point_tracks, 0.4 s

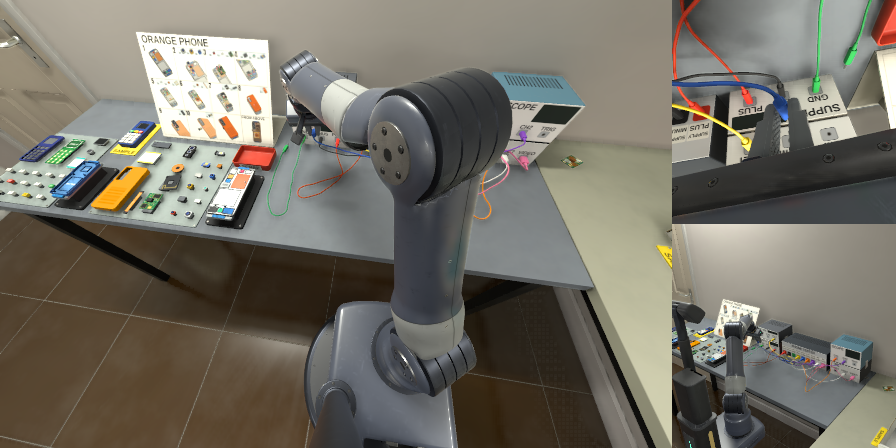R -65 -272 655, 0 4 100, -100 1 0, 12. Base. Camera 1355, 0 -54 -84
0: (307.9, 107.0, 0.535)
1: (318.3, 129.8, 0.655)
2: (307.5, 129.9, 0.655)
base: (0.000, 0.000, 0.000)

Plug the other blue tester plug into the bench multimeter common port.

0: (306.1, 99.0, 0.556)
1: (317.5, 122.1, 0.675)
2: (310.8, 121.6, 0.676)
